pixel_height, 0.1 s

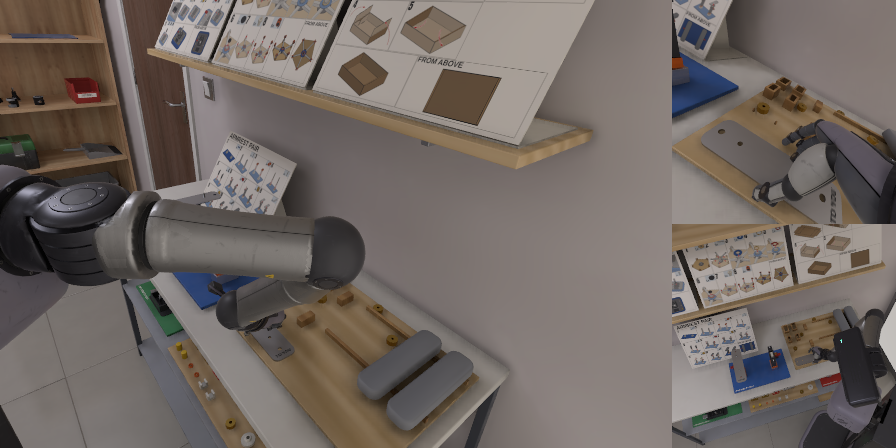R -133 627 670, -27 91 33, 77 -1 64, 43, tips 13 2 105, 13 77 106, 6 36 63, -8 34 56. Base. Camera 655, 3 47 88, 100 -5 0

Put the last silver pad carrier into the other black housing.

R262326020500500500499t500500500i500500500m500500500r500500501 B500500500
